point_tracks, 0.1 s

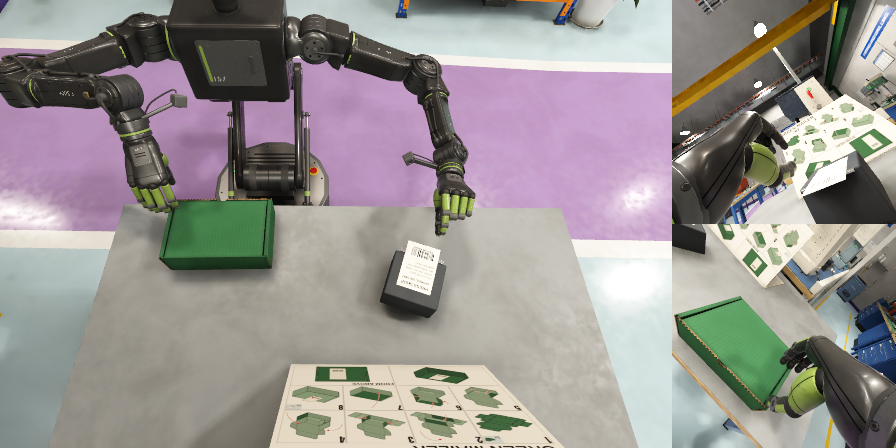R -368 -71 831, 0 48 88, 28 84 -46, 52, tips 15 13 125, 21 80 126, 4 80 126, -12 81 122, -28 83 109. L 230 12 807, -18 98 -8, 4 9 100, 11, tips 15 -29 124, 15 -65 125, 6 -44 75, -10 -40 66, -21 -39 59. Base. Camera 1657, 2 -46 -89
0: (147.1, 157.8, 0.725)
1: (169.8, 178.9, 0.847)
2: (172.4, 204.7, 0.814)
3: (0.015, 0.013, 0.125)
4: (0.021, 0.080, 0.126)
5: (0.004, 0.080, 0.126)
6: (-0.012, 0.081, 0.122)
7: (-0.028, 0.083, 0.109)
10: (448.9, 175.1, 0.817)
11: (438.5, 228.9, 0.823)
12: (441.9, 227.8, 0.792)
13: (0.015, -0.029, 0.124)
14: (0.015, -0.065, 0.125)
15: (0.006, -0.044, 0.075)
16: (-0.010, -0.040, 0.066)
17: (-0.021, -0.039, 0.059)
base: (0.000, 0.000, 0.000)

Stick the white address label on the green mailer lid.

0: (146.9, 157.8, 0.725)
1: (169.7, 178.9, 0.847)
2: (172.3, 204.6, 0.814)
4: (0.021, 0.080, 0.125)
6: (-0.012, 0.080, 0.122)
10: (447.4, 175.4, 0.842)
11: (434.4, 227.0, 0.850)
12: (437.2, 225.9, 0.819)
15: (0.006, -0.043, 0.075)
17: (-0.022, -0.039, 0.059)
